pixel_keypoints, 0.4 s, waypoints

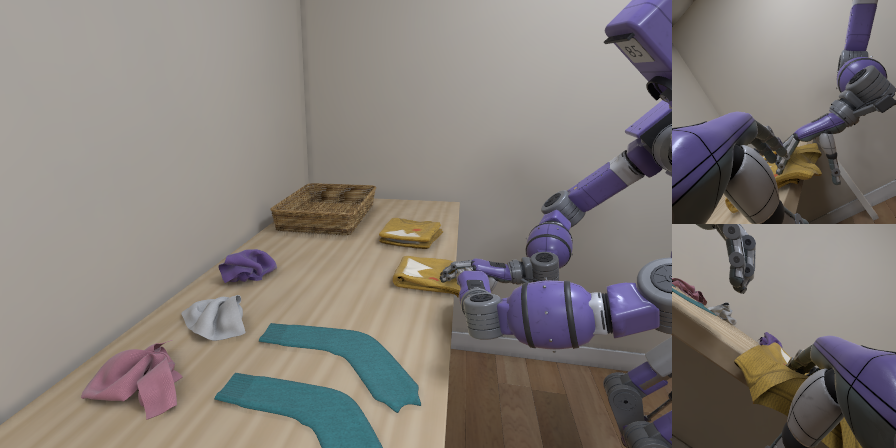R 336 184 1204, -64 68 35, -75 -66 -7, 96, tips 15 -13 123, 21 106 124, 4 106 125, -12 107 122. L 319 178 1041, 11 50 86, -9 86 -50, 75, tips 15 -2 124, 21 -91 126, 4 -92 125, -13 -92 122. Base. Camera 1333, -3 -95 -30

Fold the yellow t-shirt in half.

R658557500640621500609579499t500501501i500500500m499499500r500499500 L644582500636644498634582502t500500500i500500500m500500500r500500500 B500500500
